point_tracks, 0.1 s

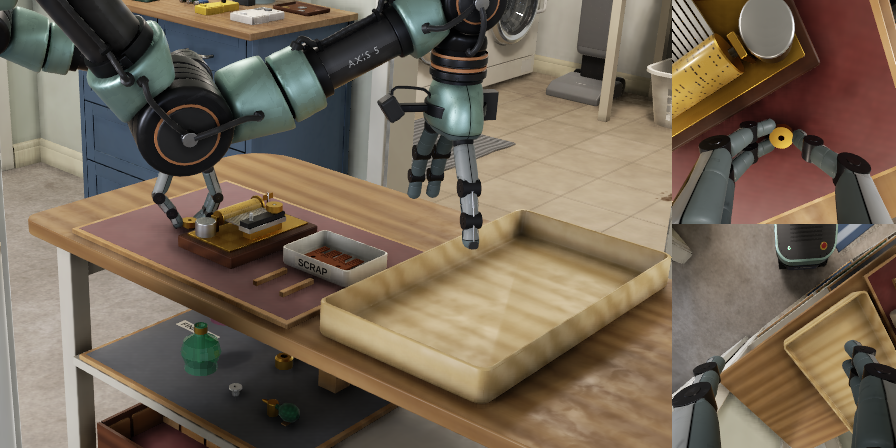R 121 -17 1230, -4 93 38, -26 -37 89, 126, tips 0 -75 146, 12 74 147, -12 74 147. L -237 -9 1795, -4 93 37, -96 6 -26, 16, tips 0 16 145, 12 -17 146, -12 -17 147. Base. Camera 693, 4 -93 -37
0: (454.4, 101.9, 1.185)
1: (469.7, 232.8, 1.165)
2: (423.1, 184.6, 1.295)
3: (0.000, -0.075, 0.146)
4: (0.012, 0.074, 0.147)
5: (-0.012, 0.074, 0.147)
10: (186.5, 145.8, 1.750)
11: (175.6, 217.8, 1.790)
12: (198.3, 216.5, 1.800)
13: (0.000, 0.016, 0.145)
14: (0.012, -0.017, 0.146)
15: (-0.012, -0.017, 0.147)
base: (0.000, 0.000, 0.000)

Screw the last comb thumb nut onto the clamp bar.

0: (454.4, 101.9, 1.185)
1: (469.7, 232.9, 1.165)
2: (423.1, 184.7, 1.295)
10: (186.7, 140.3, 1.747)
11: (180.3, 212.2, 1.789)
12: (193.8, 211.4, 1.795)
13: (0.000, 0.001, 0.139)
14: (0.012, -0.005, 0.142)
15: (-0.012, -0.004, 0.142)
